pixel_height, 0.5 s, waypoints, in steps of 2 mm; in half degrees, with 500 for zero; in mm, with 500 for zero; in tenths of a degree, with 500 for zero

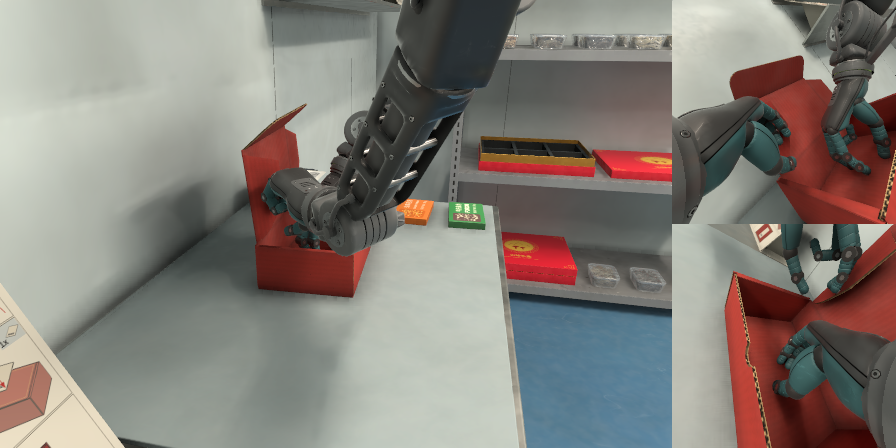R -19 378 861, -1 100 0, -78 -1 -63, 26, tips 14 26 124, 23 67 126, 6 67 125, -10 40 66. L -81 278 770, -40 70 59, 39 71 -58, 30, tips 15 -25 124, 24 -73 126, 6 -67 125, -10 -40 66. Base. Camera 1254, 0 35 94, 100 0 0

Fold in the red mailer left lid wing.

R328255433500499500509t499492502i501502500m500500500r500500500 L285216488499502500501t500500500i499504499m501495501r500500500 B500500500
